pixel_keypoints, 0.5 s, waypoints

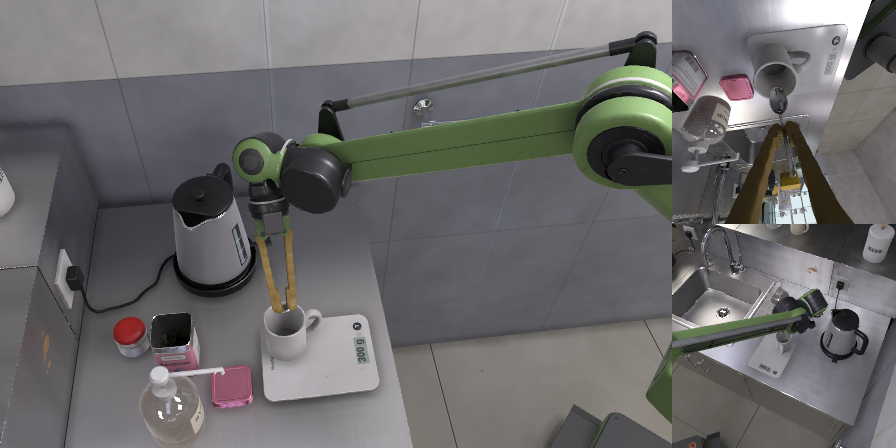R -91 136 1123, 12 96 25, 97 -16 16, 5. Camera 1145, 2 -65 -76

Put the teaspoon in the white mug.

R438534537442630536453627535
